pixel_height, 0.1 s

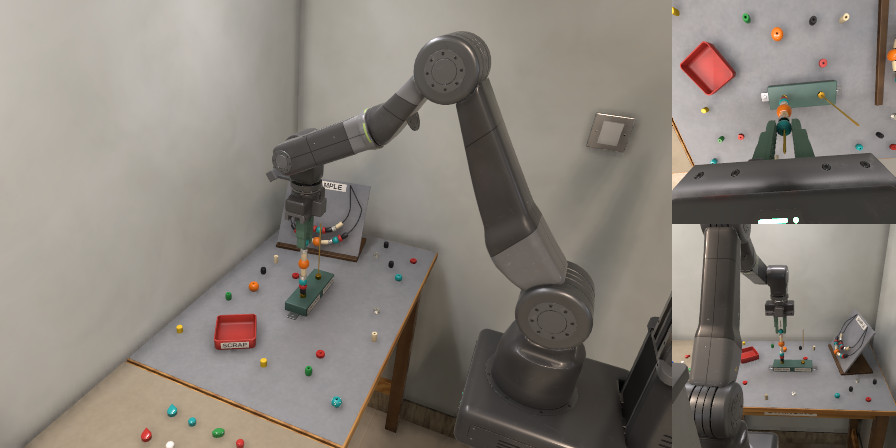R -43 561 976, 0 100 0, 40 0 92, 20. Base. Camera 748, 3 47 88, 100 -5 0

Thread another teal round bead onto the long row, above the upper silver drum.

R303240184500500500497 B500500500
